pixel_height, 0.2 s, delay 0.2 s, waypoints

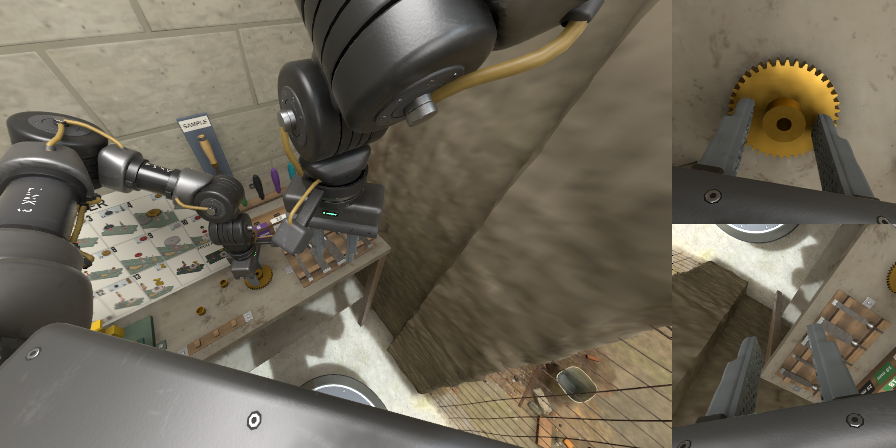R -1 286 194, 0 100 0, -98 0 21, 36. L -234 598 321, 0 100 0, 5 0 -100, 46. Base. Camera 622, 0 76 65, 100 0 0

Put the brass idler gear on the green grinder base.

R334249336500500500500 L256273024500500500455 B500500500
